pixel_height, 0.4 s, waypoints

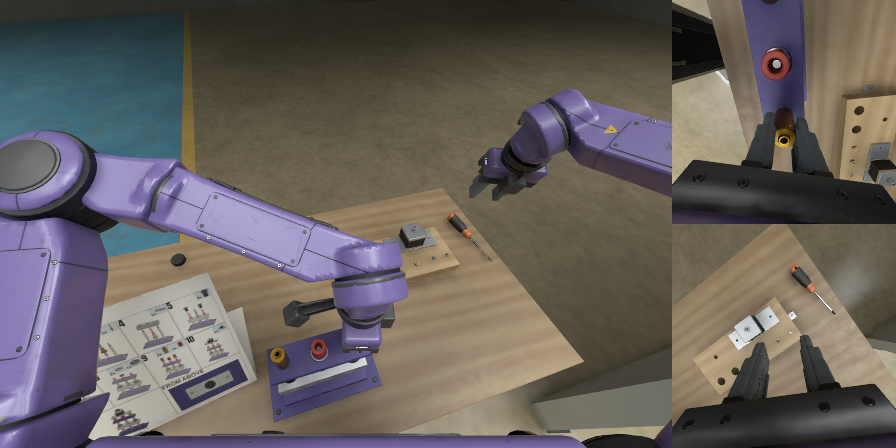R 331 389 419, 6 94 34, 99 0 -17, 38. L 34 456 138, 0 100 0, 1 0 100, 23. Base. Head 0 50. Camera 701, 0 77 64, 100 0 0

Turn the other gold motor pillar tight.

R484191313 L355333246500615500494 B500500500
